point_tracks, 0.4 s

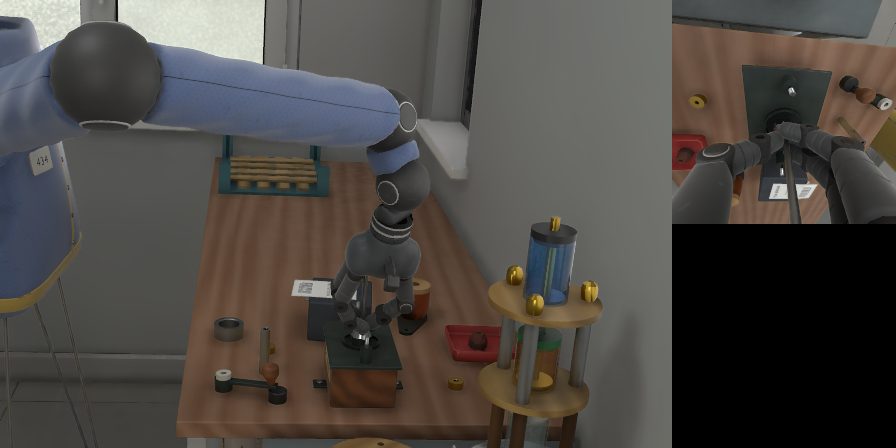R 45 151 1536, -18 78 59, -98 -12 -15, 0, tips 0 -12 172, 15 4 170, -15 10 175. Base. Camera 737, 6 -95 -31
0: (380.1, 260.8, 1.465)
1: (370.1, 319.9, 1.537)
2: (357.6, 318.6, 1.534)
3: (0.000, -0.012, 0.172)
4: (0.015, 0.004, 0.170)
5: (-0.015, 0.010, 0.175)
base: (0.000, 0.000, 0.000)

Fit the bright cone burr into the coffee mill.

0: (380.1, 252.5, 1.462)
1: (389.6, 314.2, 1.539)
2: (337.7, 308.5, 1.527)
3: (0.000, -0.044, 0.176)
4: (0.015, 0.051, 0.177)
5: (-0.015, 0.040, 0.178)
